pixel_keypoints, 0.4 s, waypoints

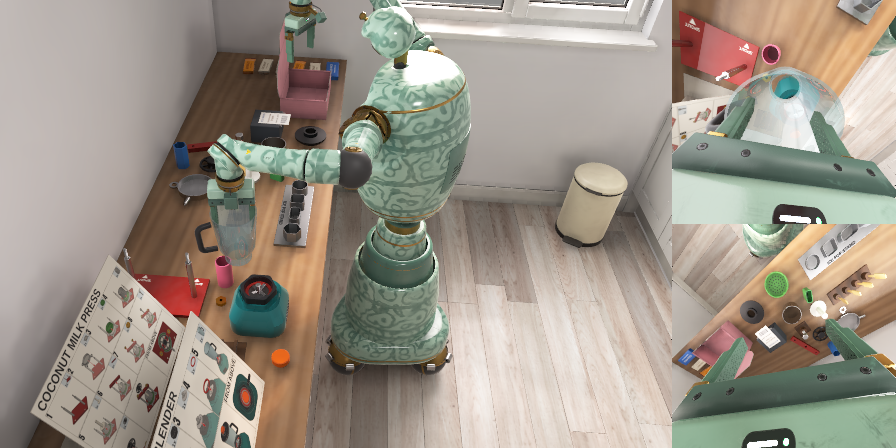R -111 -542 1855, -4 75 66, -48 57 -67, 110. L -258 -6 1506, -4 75 66, 99 -3 10, 78. Base. Camera 1285, 4 -75 -66

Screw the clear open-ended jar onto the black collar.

R464185501474230501453253501 L417461462437504480402533447 B500500500
